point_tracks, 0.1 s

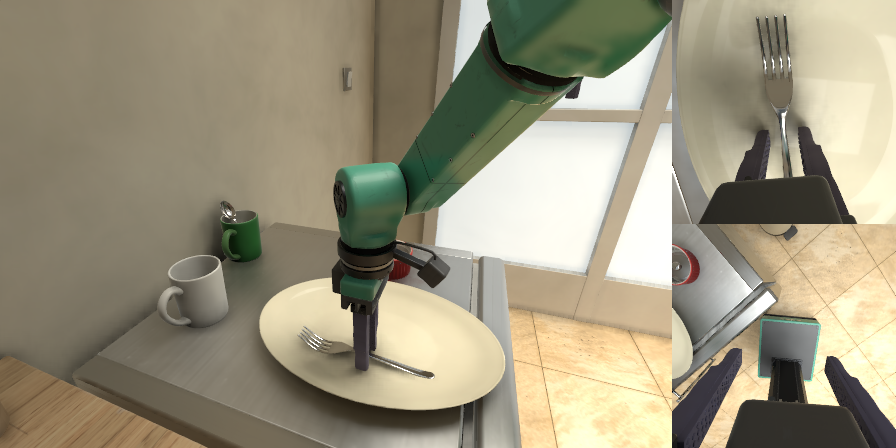R 377 -226 575, 3 91 42, 92 -19 34, 80. L 42 176 463, 3 91 42, 37 -40 84, 27. Camera 375, -3 -91 -42
0: (572.4, 9.9, 0.525)
1: (533.2, 93.3, 0.558)
2: (573.6, 90.2, 0.592)
10: (365.7, 277.0, 0.413)
11: (370.0, 338.2, 0.483)
12: (359.9, 362.3, 0.444)

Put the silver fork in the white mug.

0: (572.3, 10.0, 0.525)
1: (533.1, 93.4, 0.558)
2: (573.5, 90.3, 0.592)
10: (366.1, 277.1, 0.413)
11: (367.2, 344.8, 0.472)
12: (362.8, 355.1, 0.455)
